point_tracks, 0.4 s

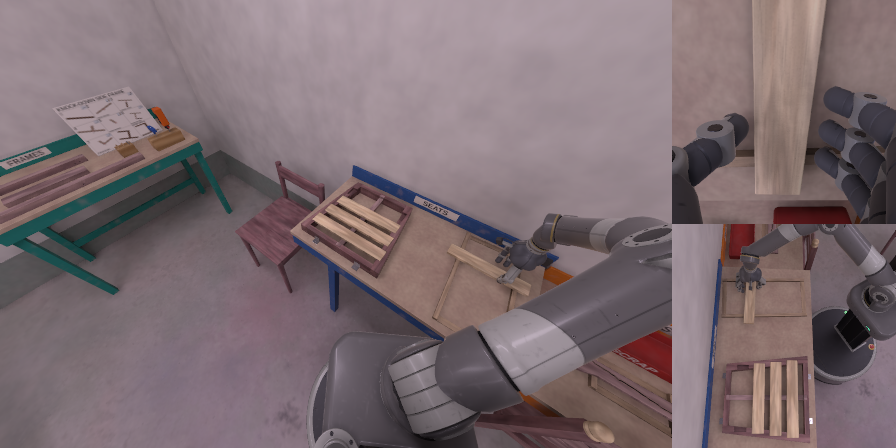R 663 184 878, 2 61 79, 62 -63 47, 61, tips 0 -43 176, 30 41 178, 0 41 178, -30 41 178. Base. Camera 854, 0 -63 -77
0: (523.8, 254.8, 0.783)
1: (501.2, 277.7, 0.859)
2: (506.7, 262.6, 0.897)
3: (0.000, -0.043, 0.176)
4: (0.030, 0.041, 0.178)
5: (0.000, 0.041, 0.178)
6: (-0.030, 0.041, 0.178)
base: (0.000, 0.000, 0.000)

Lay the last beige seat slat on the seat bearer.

0: (519.5, 258.2, 0.801)
1: (497.8, 280.4, 0.877)
2: (503.3, 265.4, 0.916)
4: (0.030, 0.042, 0.178)
